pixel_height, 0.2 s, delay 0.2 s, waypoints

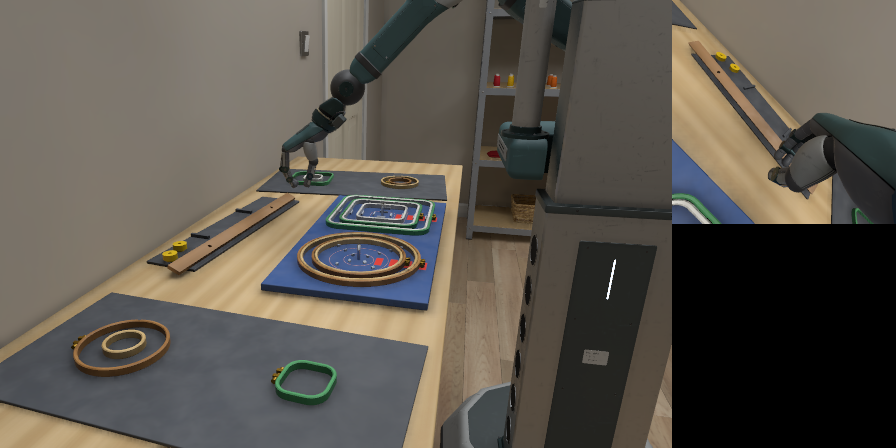R -83 305 1138, 3 100 -3, -99 4 15, 13, tips 15 33 124, 21 61 125, 4 61 125. Base. Camera 400, 0 34 94, 100 0 0

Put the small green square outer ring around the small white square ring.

R300180095500501501501t500501500i500500500m500500500 B606500496
